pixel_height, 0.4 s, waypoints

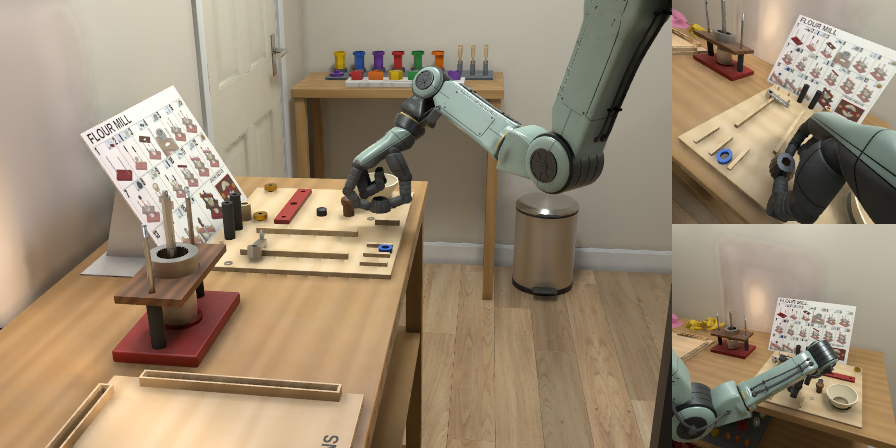R 69 527 1437, 4 96 -27, -100 5 2, 20, tips 22 29 129, 23 82 130, 8 54 75, -14 52 66. Base. Camera 582, -1 36 93, 100 3 0

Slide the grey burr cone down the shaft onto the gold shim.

R349198102500491500485t501517493i502484493m500500500r500500501 B500500500
